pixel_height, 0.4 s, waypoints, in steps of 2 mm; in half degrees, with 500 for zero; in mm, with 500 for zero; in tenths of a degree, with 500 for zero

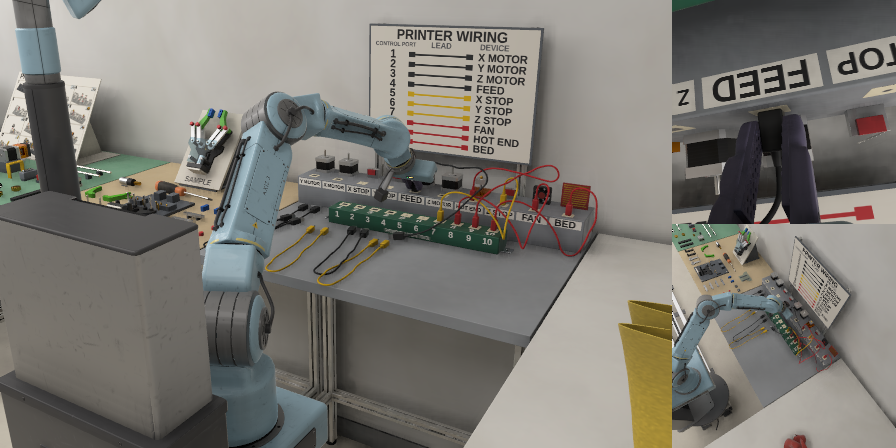R 178 474 1572, 34 74 58, -86 -1 51, 15. Base. Camera 1419, 0 34 94, 100 1 0

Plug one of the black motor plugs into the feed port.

R410183472499500500510 B500500500
